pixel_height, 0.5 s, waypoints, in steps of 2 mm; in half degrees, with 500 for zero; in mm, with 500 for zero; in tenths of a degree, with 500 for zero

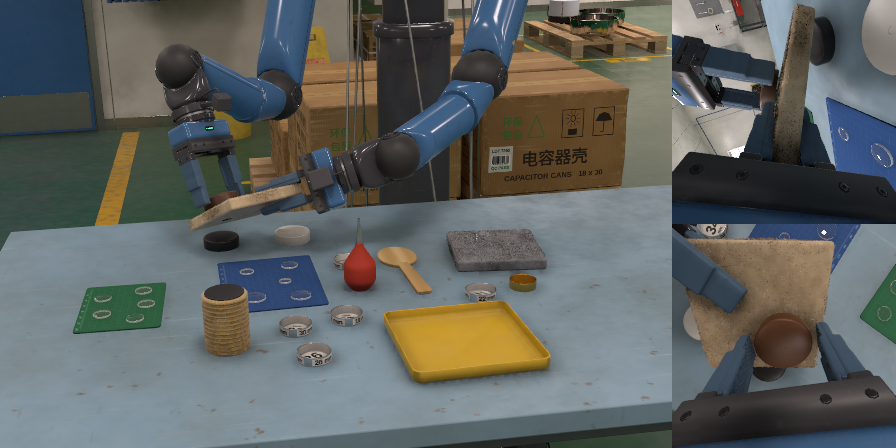R -204 472 1498, 28 88 -38, -63 -13 -77, 69. L -128 478 1489, -96 28 -7, 28 88 -38, 23. Base. Camera 1372, -1 33 94, 100 3 0

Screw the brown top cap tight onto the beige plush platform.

R219195450464388548500 L265198448500500501477 B500500500
